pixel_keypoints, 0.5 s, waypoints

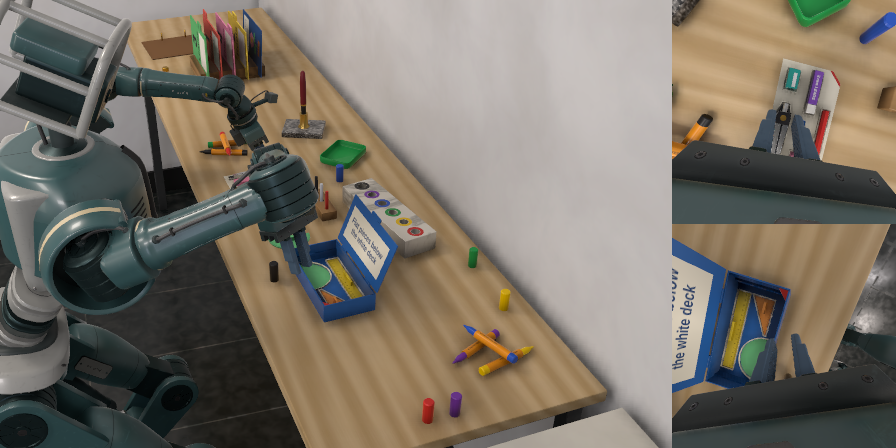R -68 76 1608, 24 90 35, -63 42 -65, 21. L -171 -157 2065, 35 70 62, 37 50 -78, 23. Base. Camera 1020, 0 -84 -54

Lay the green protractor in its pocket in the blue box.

R419431562445493573443510570 L410328478426396480422386476 B499499500
